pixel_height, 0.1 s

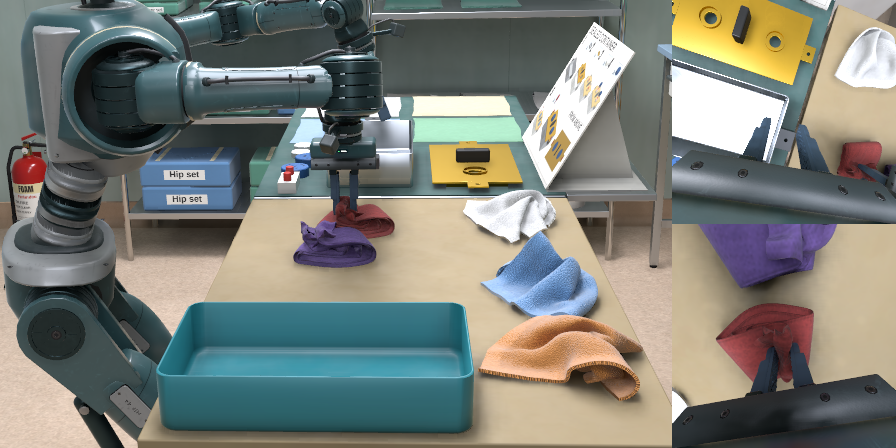R 2 537 1707, 0 100 -1, -100 0 5, 18. L 80 420 1938, 35 94 0, 2 -1 -100, 36. Base. Camera 576, -1 32 95, 100 3 0

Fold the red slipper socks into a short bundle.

R342205040500500500509 L382111156 B500500500
